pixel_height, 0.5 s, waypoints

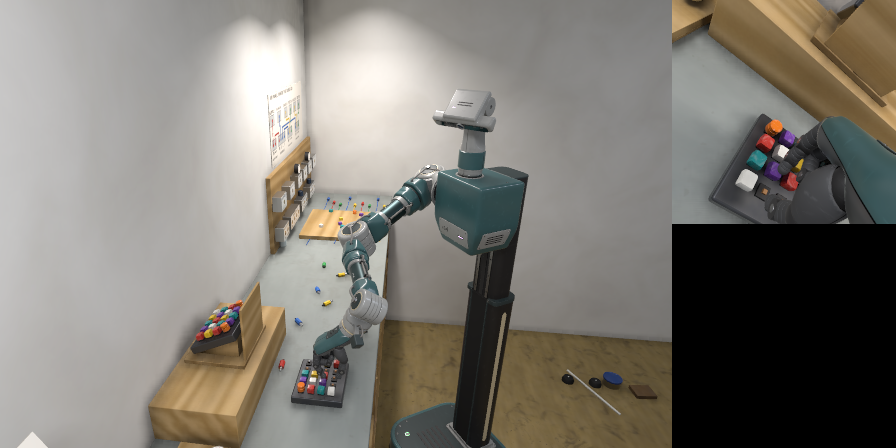R -17 801 919, 6 100 -1, -99 7 15, 12, tips 15 28 124, 15 66 125, 7 43 74, -10 40 66, -21 39 60. Base. Camera 866, 0 39 92, 100 0 0

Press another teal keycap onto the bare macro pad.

R329359090500499500504t500497500i500503500m500501499r500500500l501501500 B500500500
